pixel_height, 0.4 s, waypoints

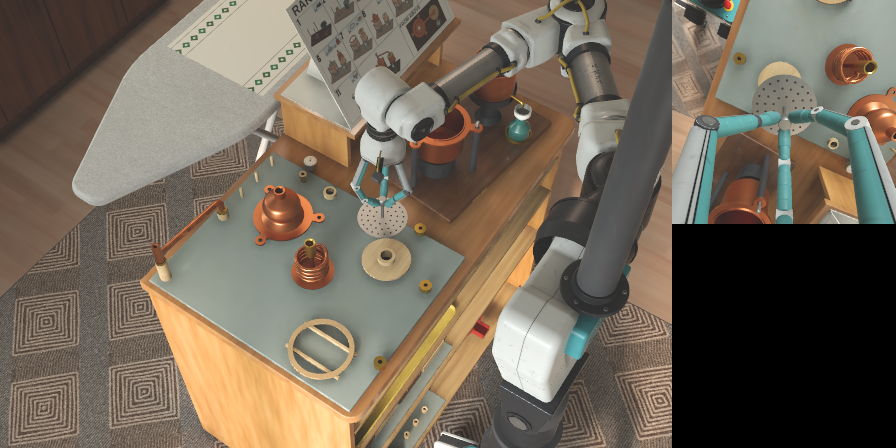R 34 1410 1061, 0 100 -1, -78 0 62, 11, tips 0 -11 198, 11 6 198, -10 6 199. Base. Camera 1615, -3 81 58, 100 4 0

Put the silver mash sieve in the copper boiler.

R421117269500506500489t500508497i488493495m511494495 B500500500
